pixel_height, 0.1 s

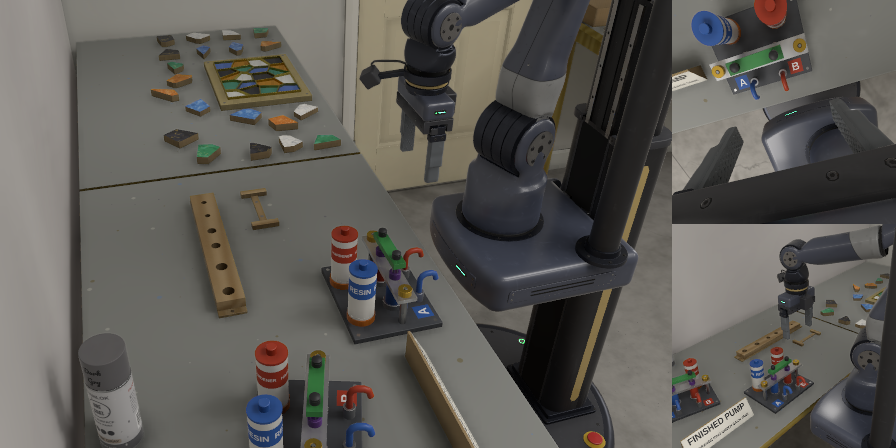R 142 559 985, 0 100 0, -29 0 96, 90. Base. Camera 808, 1 57 82, 100 -2 0

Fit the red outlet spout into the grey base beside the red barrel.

done
